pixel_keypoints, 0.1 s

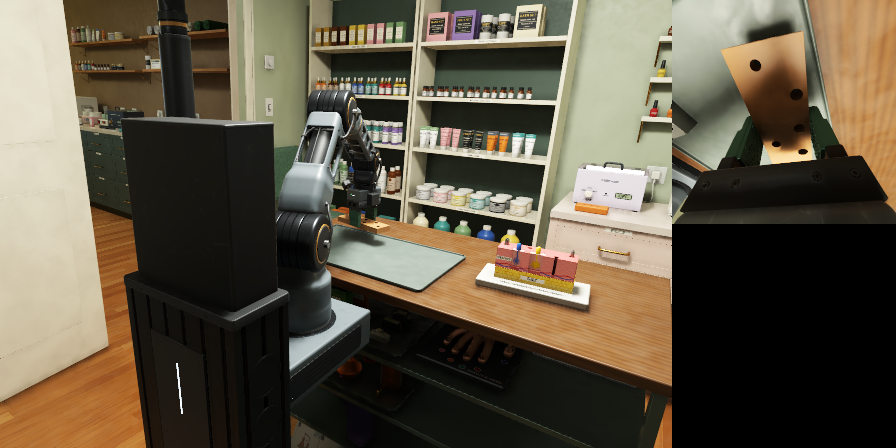R 83 -11 1341, -3 96 29, 74 -17 65, 56. Base. Camera 432, 3 -96 -28

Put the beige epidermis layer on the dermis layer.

R542433473530493480548490467 B500500500
